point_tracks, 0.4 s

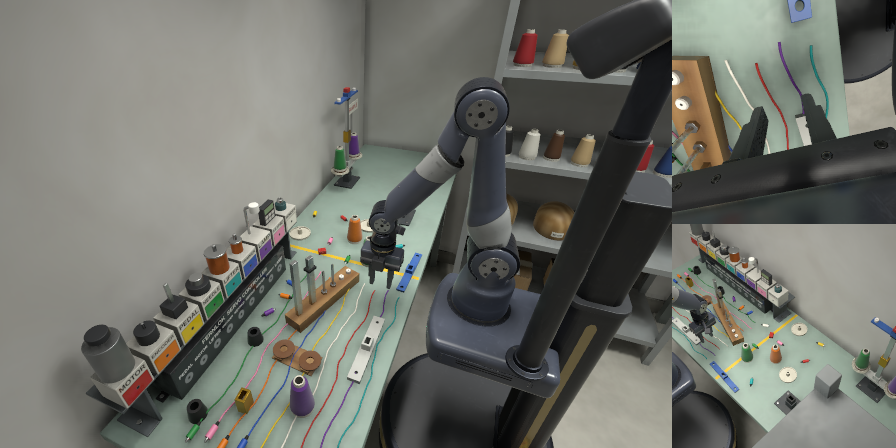R 129 165 1051, 3 82 58, 92 21 -34, 40. Base. Camera 830, -2 -82 -57
0: (381.5, 248.0, 0.982)
1: (369.8, 277.7, 1.061)
2: (389.7, 283.0, 1.041)
base: (0.000, 0.000, 0.000)

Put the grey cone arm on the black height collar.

0: (373.5, 276.0, 0.909)
1: (361.5, 305.9, 0.988)
2: (382.7, 312.2, 0.968)
